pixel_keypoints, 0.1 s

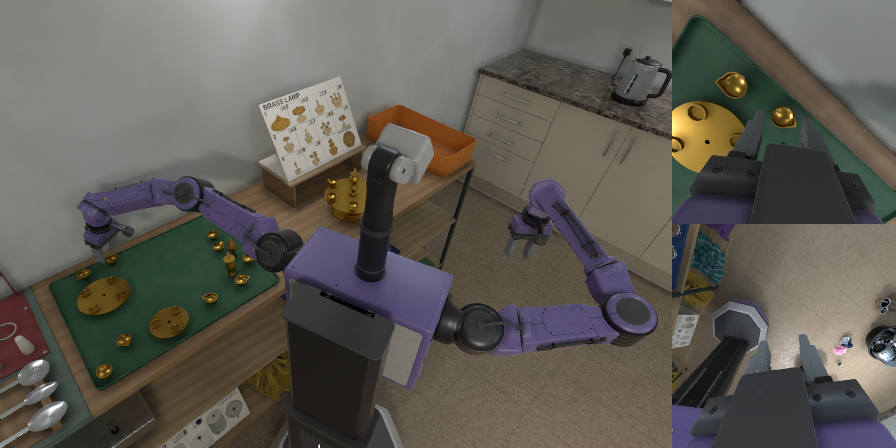R 524 82 1144, -4 75 66, 100 5 1, 42. L -754 92 1305, -23 68 69, 28 -63 72, 53. Base. Camera 1832, 4 -74 -67

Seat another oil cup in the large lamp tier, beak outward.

R695494500 L269503512276532506269556506 B500500500
